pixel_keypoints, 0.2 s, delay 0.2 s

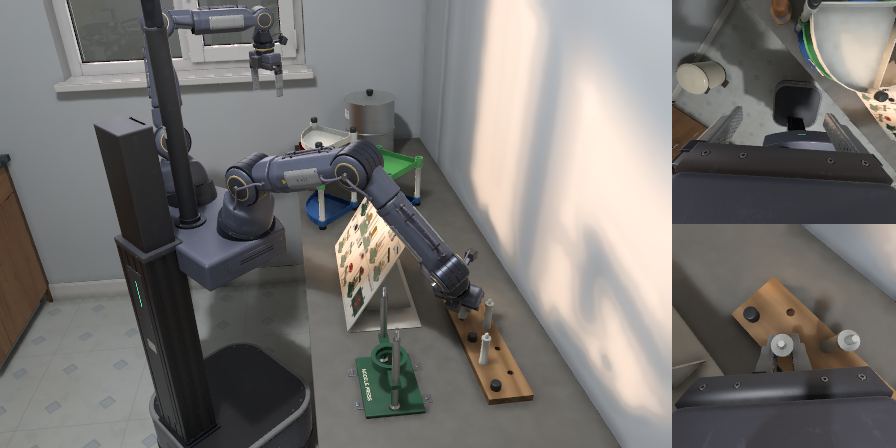R 329 209 1398, 34 45 82, 84 25 -49, 17. L -226 -445 1805, 3 87 49, 71 33 -62, 110. Base. Camera 936, -3 -87 -49

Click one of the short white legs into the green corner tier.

R617554506621579503628583508 L428243500444304500419293500 B500500500
